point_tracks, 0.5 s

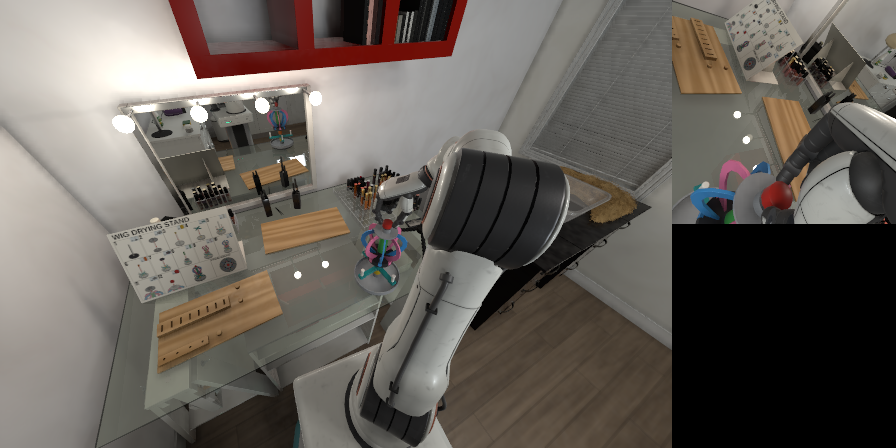R 180 -8 772, 1 71 70, -92 -26 28, 13, tips 22 43 176, 22 92 178, 9 62 104, -14 57 93, -30 56 84. Base. Camera 872, 0 -72 -69
0: (393.3, 192.5, 0.688)
1: (392.0, 222.0, 0.768)
2: (382.6, 219.5, 0.777)
3: (0.022, 0.043, 0.176)
4: (0.022, 0.092, 0.178)
5: (0.009, 0.062, 0.104)
6: (-0.014, 0.057, 0.093)
7: (-0.030, 0.056, 0.084)
base: (0.000, 0.000, 0.000)

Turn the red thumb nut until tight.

0: (393.1, 193.3, 0.690)
1: (390.0, 222.1, 0.771)
2: (384.3, 220.6, 0.777)
3: (0.023, 0.057, 0.172)
4: (0.024, 0.075, 0.174)
5: (0.009, 0.062, 0.096)
6: (-0.014, 0.058, 0.085)
7: (-0.029, 0.057, 0.077)
